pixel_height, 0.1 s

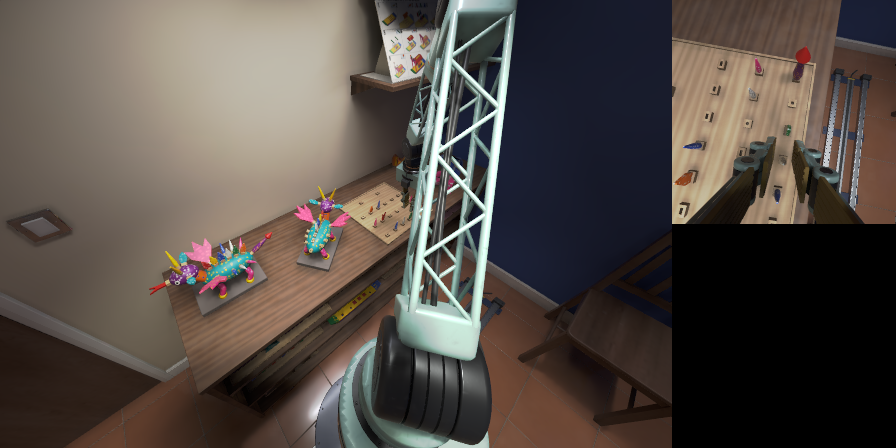R 361 705 855, 18 97 16, 68 -1 -73, 26. Camera 832, 0 70 71, 100 0 0

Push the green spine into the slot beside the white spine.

R411206107502503499500
